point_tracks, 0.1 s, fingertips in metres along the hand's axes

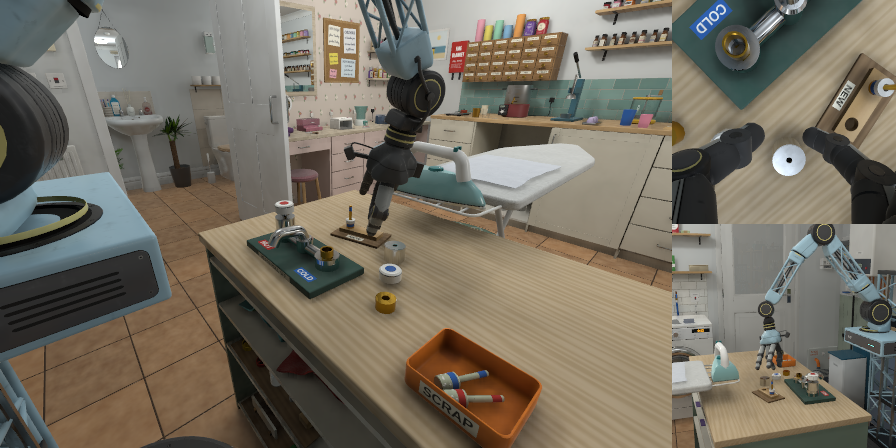R 85 -11 708, -22 85 48, 11 -47 88, 39, tips 0 -32 176, 30 124 157, 0 30 178, -30 124 157. Camera 386, -1 -92 -40
0: (388.2, 169.1, 0.650)
1: (372.3, 224.1, 0.682)
2: (372.3, 212.4, 0.734)
3 thumb: (0.000, -0.032, 0.176)
4 index: (0.030, 0.124, 0.157)
5 middle: (0.000, 0.030, 0.178)
6 ring: (-0.030, 0.124, 0.157)

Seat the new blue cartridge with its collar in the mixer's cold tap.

0: (370.5, 159.4, 0.702)
1: (361.7, 211.7, 0.736)
2: (363.4, 201.4, 0.787)
5 middle: (0.000, 0.029, 0.179)
